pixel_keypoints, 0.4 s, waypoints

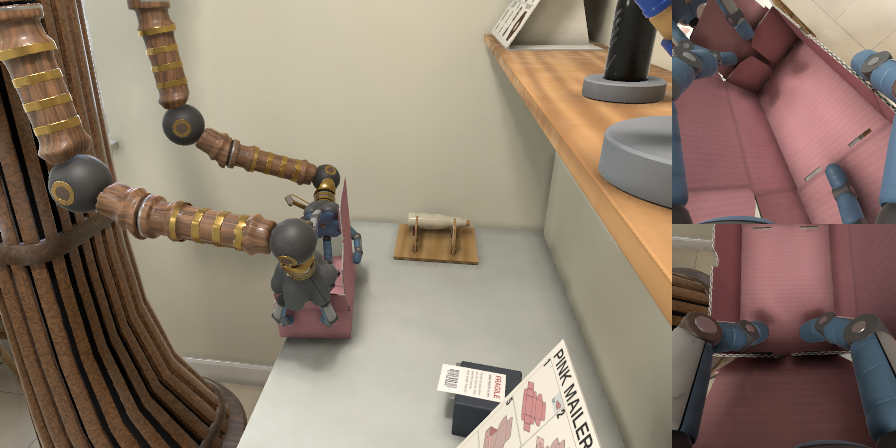R -55 172 1183, 7 50 86, 66 63 -41, 62, tips 0 -35 179, 35 0 179, 0 47 182, -57 -5 185. L -39 92 1377, -4 79 -62, -98 8 16, 166, tips 0 95 179, 94 0 179, 1 -91 180, -88 -1 179. Base. Camera 1490, -2 -92 -40

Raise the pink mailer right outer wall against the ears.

R468583500465601497483631504i500500500m501479493r519501495 L485505504449562501517556502t500498500i500500500m501501500r448499480
